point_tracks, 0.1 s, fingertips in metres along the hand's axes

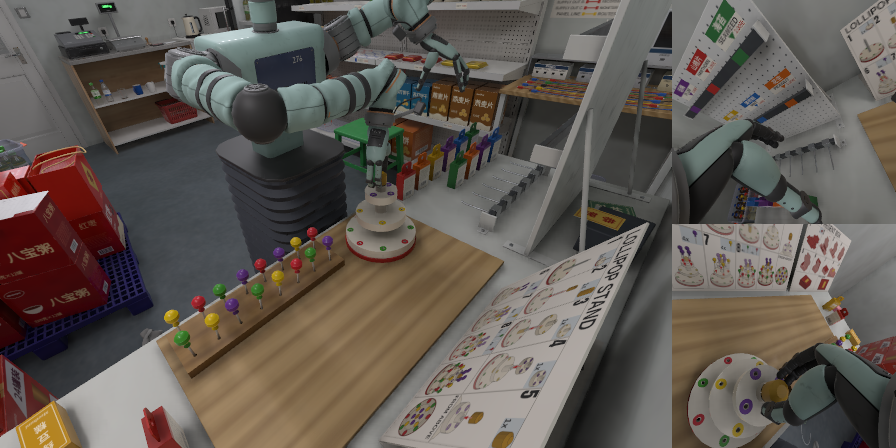R 105 -110 747, 17 62 77, -40 76 -52, 33, tips 13 16 104, 17 62 105, 3 62 106. L 250 -327 763, 7 79 61, -96 -12 26, 81, tips 13 10 103, 18 -89 104, 3 -90 105. Base. Camera 577, -7 -79 -61
0: (375.8, 133.1, 0.655)
1: (383.4, 168.2, 0.761)
2: (376.0, 183.7, 0.733)
3 thumb: (0.013, 0.016, 0.104)
4 index: (0.017, 0.062, 0.105)
5 middle: (0.003, 0.062, 0.106)
10: (446.7, 27.8, 0.690)
11: (417.9, 86.1, 0.776)
12: (461.8, 86.3, 0.750)
13 thumb: (0.013, 0.010, 0.103)
14 index: (0.018, -0.089, 0.104)
15 middle: (0.003, -0.090, 0.105)
base: (0.000, 0.000, 0.000)

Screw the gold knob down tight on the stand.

0: (375.6, 133.1, 0.655)
1: (383.4, 168.3, 0.761)
2: (376.2, 183.5, 0.734)
3 thumb: (0.013, 0.018, 0.104)
4 index: (0.017, 0.061, 0.105)
5 middle: (0.003, 0.060, 0.106)
10: (446.9, 27.7, 0.690)
11: (418.1, 86.1, 0.776)
12: (462.1, 86.3, 0.750)
